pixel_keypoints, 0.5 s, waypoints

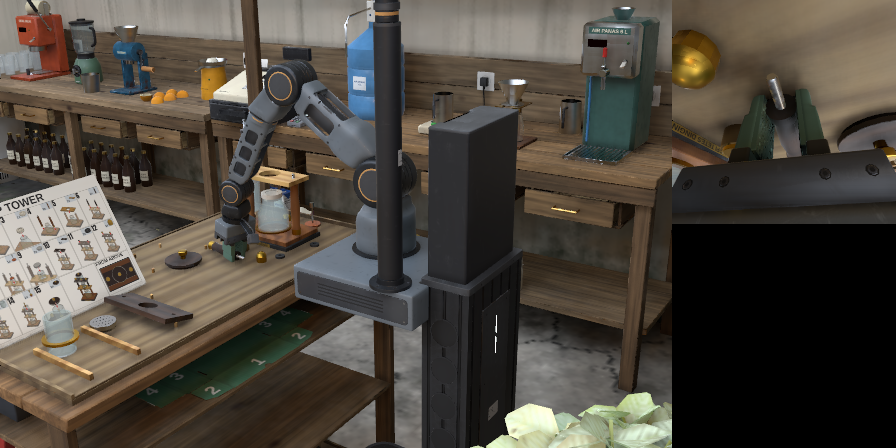R -270 78 2142, -9 88 46, -73 26 -64, 24. Base. Camera 833, -4 -94 -34

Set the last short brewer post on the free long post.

R393421506406485492402489497 B500500500
